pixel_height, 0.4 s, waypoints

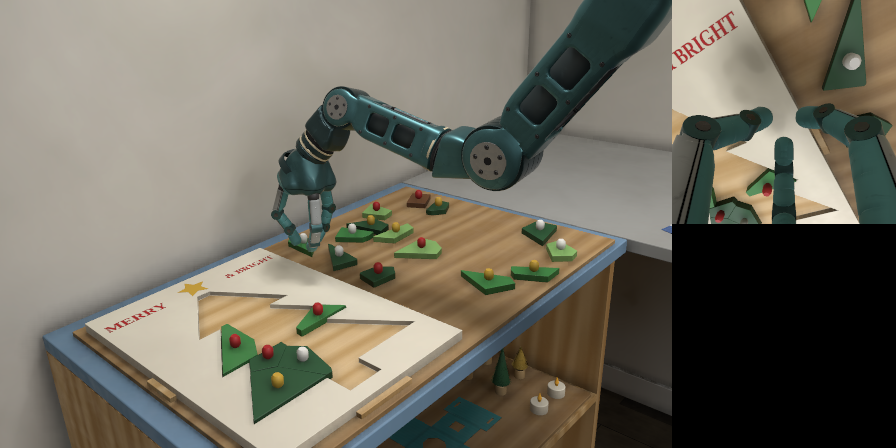R -77 477 1079, -5 100 1, 97 5 -22, 25, tips 0 -21 152, 18 11 152, -18 10 152. Base. Camera 566, -2 39 92, 100 6 0

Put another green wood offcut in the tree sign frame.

R345209080501521503500t500500500i500500500m500500500 B500500500
